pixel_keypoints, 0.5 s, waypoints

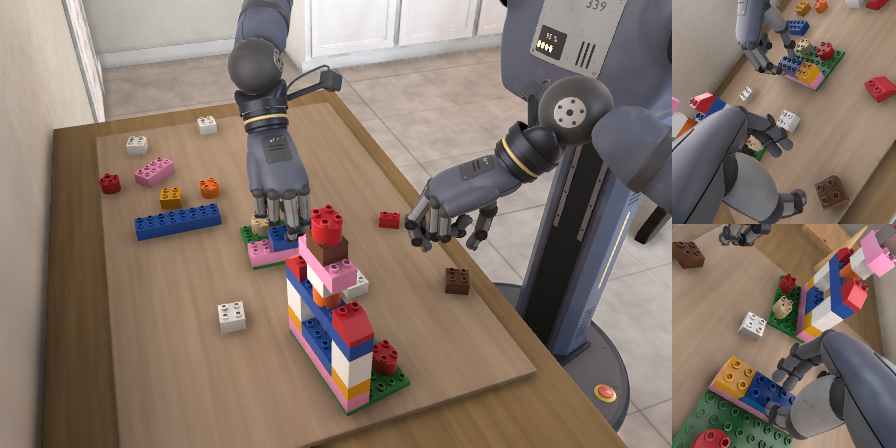R -62 1 821, -1 79 62, 32 59 -74, 20, tips 15 29 124, 23 65 125, 6 63 125, -10 40 66, -21 39 59. L 146 20 746, -1 79 61, 100 5 -5, 43, tips 15 -18 124, 24 -76 125, 6 -76 125, -10 -40 66, -21 -39 60. Base. Camera 576, 1 -79 -62

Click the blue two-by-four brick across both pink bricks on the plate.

R453412519455510510459525525t500508498i500495499m501496499r500500500l500500500 L625403500638523500585519500t500500500i500500500m500500500r500500500l500500500 B500500500
